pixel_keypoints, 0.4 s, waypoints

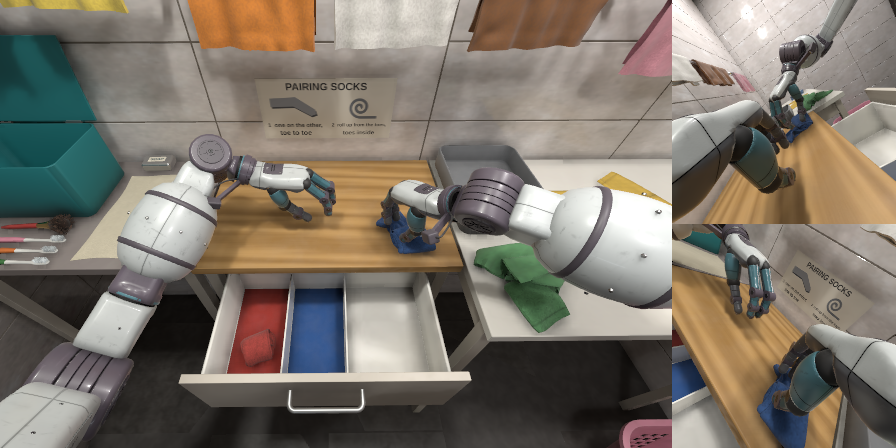R 144 5 697, -9 54 84, -47 -76 44, 34, tips 21 31 153, 30 85 155, 6 85 155. L -47 -29 712, 50 58 64, -86 34 37, 36, tips 21 -30 153, 30 -86 154, 6 -86 154. Base. Head 0 48. Camera 1408, 0 -67 -74

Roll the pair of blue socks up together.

R579459491567515503552482499t500495500i500504500m500504500 L448429500469487502490473498t500500500i500500500m500500500 B500500500 E500499
